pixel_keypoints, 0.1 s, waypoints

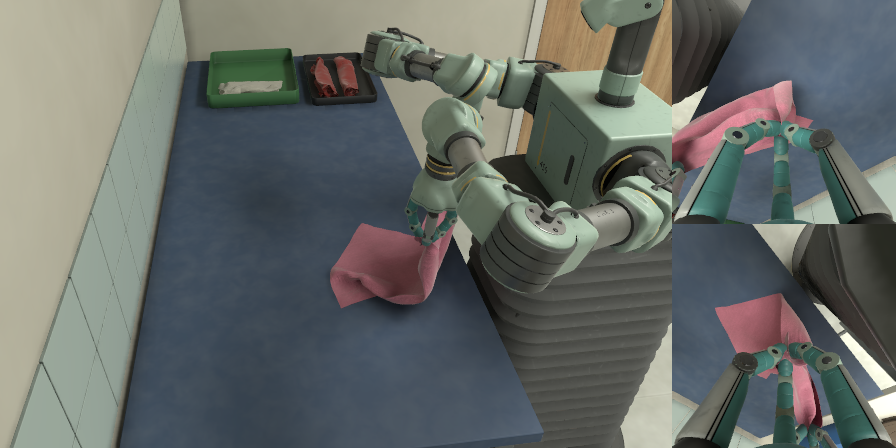R 230 -81 1233, -7 77 63, 42 60 -68, 2, tips 0 -4 148, 7 9 149, -9 7 147. L 168 27 1091, -7 78 63, -22 60 -77, 2, tips 0 1 146, 6 -8 145, -11 -11 146. Base. Camera 874, 0 -80 -61

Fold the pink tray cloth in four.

R617371503598436509609454498t500523486i472479477m523485482 L599447502585535498587516507t500481488i479516483m522517483 B500500500
